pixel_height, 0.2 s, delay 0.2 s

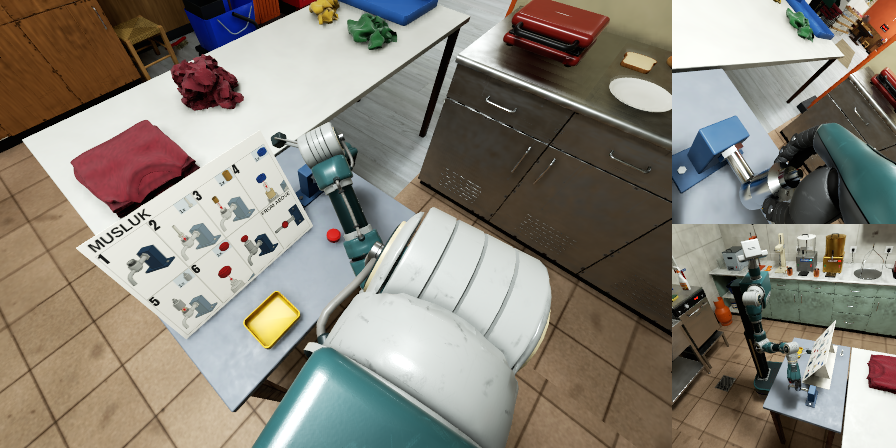R -7 583 526, 1 100 1, 31 -1 95, 32, tips 17 23 124, 24 71 125, 6 69 125, -10 42 56, -22 41 51. Base. Head -57 57. Camera 728, 0 84 54, 100 0 0

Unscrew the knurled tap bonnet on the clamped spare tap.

R332174144500494501485t498534488i498481495m499483493r500500500l501499501 B500500500 E500500
